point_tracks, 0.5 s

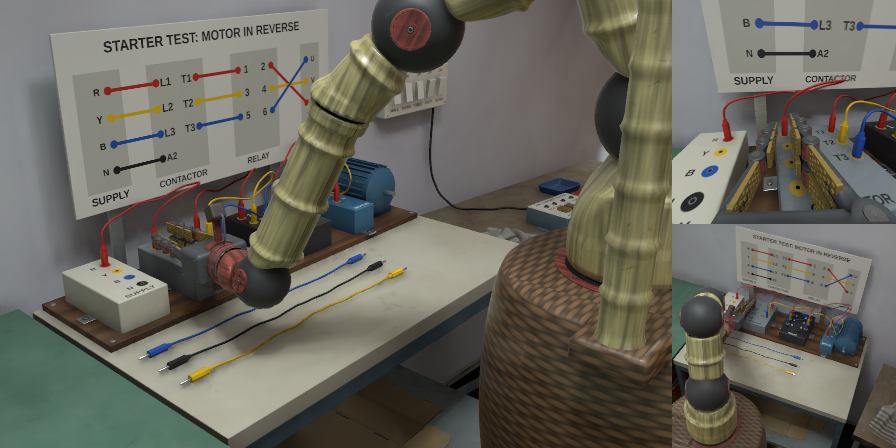R -286 25 1238, -65 -20 73, 75 -27 60, 19. Base. Camera 561, -1 -93 -35
0: (203.7, 253.8, 1.150)
1: (156.7, 240.7, 1.226)
2: (177.2, 234.3, 1.250)
base: (0.000, 0.000, 0.000)

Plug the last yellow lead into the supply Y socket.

0: (225.6, 231.3, 1.087)
1: (171.9, 237.0, 1.160)
2: (183.7, 216.7, 1.175)
